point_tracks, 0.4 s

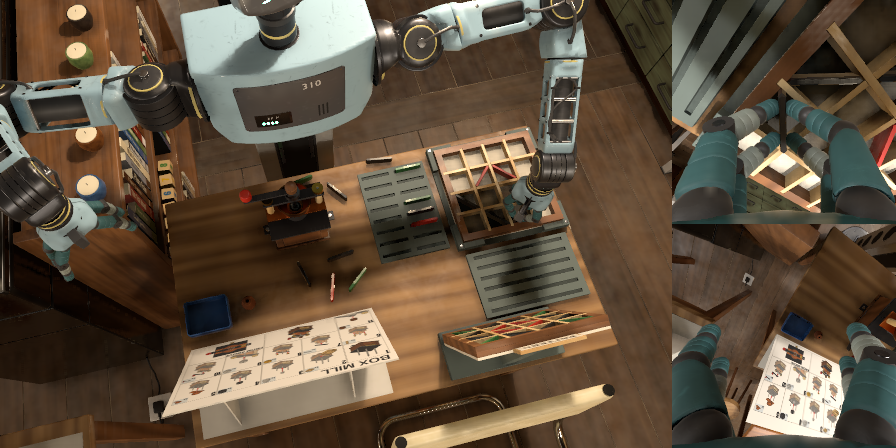R -421 33 939, 2 36 93, 73 -64 23, 112, tips 19 -66 131, 19 66 131, -19 66 131, -19 -66 131. L 440 -35 1287, 2 36 93, -83 -52 22, 3, tips 18 8 131, 19 -11 131, -19 -10 131, -19 9 131. Base. Camera 1232, -2 -36 -93
0: (58.3, 216.1, 0.827)
1: (60.5, 266.9, 0.923)
2: (123.7, 217.4, 0.954)
3: (0.019, -0.066, 0.131)
4: (0.019, 0.066, 0.131)
5: (-0.019, 0.066, 0.131)
6: (-0.019, -0.066, 0.131)
10: (535.9, 186.7, 1.175)
11: (515.3, 205.7, 1.289)
12: (524.1, 210.6, 1.284)
13: (0.018, 0.008, 0.131)
14: (0.019, -0.011, 0.131)
15: (-0.019, -0.010, 0.131)
16: (-0.019, 0.009, 0.131)
base: (0.000, 0.000, 0.000)

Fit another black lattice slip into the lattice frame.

0: (58.2, 216.0, 0.827)
1: (60.6, 266.8, 0.923)
2: (123.7, 217.4, 0.954)
10: (535.9, 186.8, 1.175)
11: (511.7, 203.7, 1.292)
12: (527.8, 212.8, 1.282)
13: (0.018, 0.019, 0.130)
14: (0.019, -0.021, 0.131)
15: (-0.019, -0.019, 0.131)
16: (-0.019, 0.020, 0.131)
